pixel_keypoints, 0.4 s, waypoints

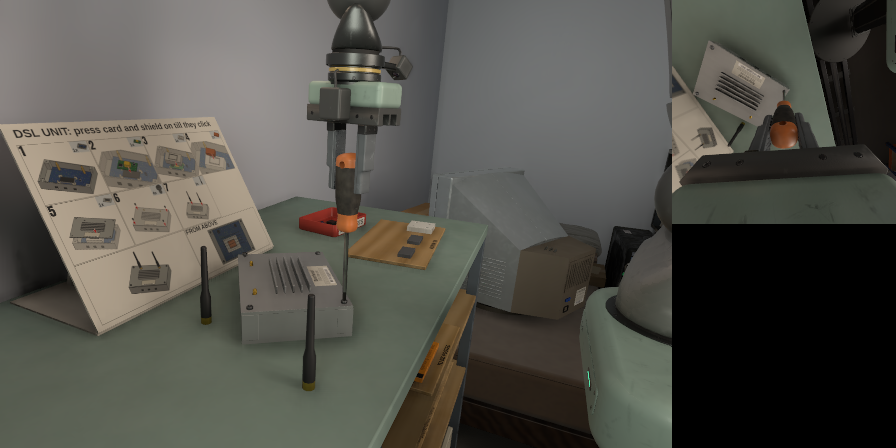R 16 -54 575, -4 96 27, 76 21 -61, 31. Base. Camera 322, 4 -96 -28

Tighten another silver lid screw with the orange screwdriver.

R518277494498422484528428506 B500499500
